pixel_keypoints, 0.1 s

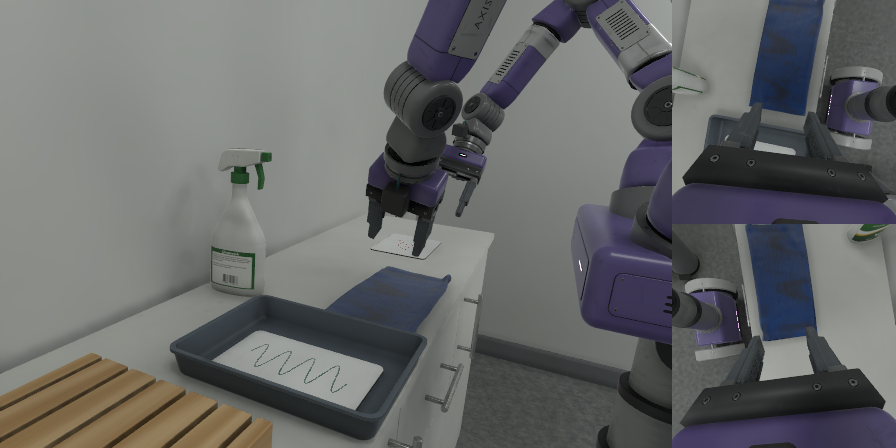R 228 -41 976, -42 89 -15, -87 -35 33, 60. L 90 18 681, -4 72 69, 87 36 -33, 60. Camera 338, 7 -97 -23

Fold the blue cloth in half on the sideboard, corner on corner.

done
